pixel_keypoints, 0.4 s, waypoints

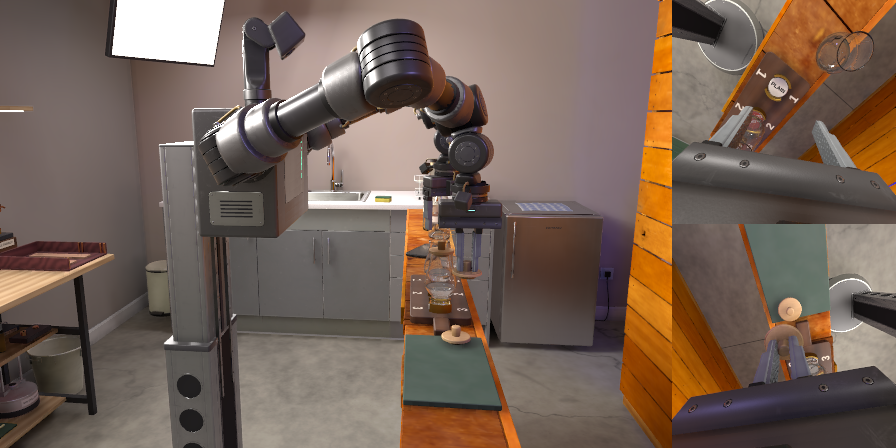R 246 76 1008, 1 98 19, -99 -2 14, 15. L 275 -1 1345, 1 98 19, 96 -6 28, 84. Base. Camera 1431, -1 -98 -19

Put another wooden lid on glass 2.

R618415598620502597611501595 L615427581630491579596494580 B500500500
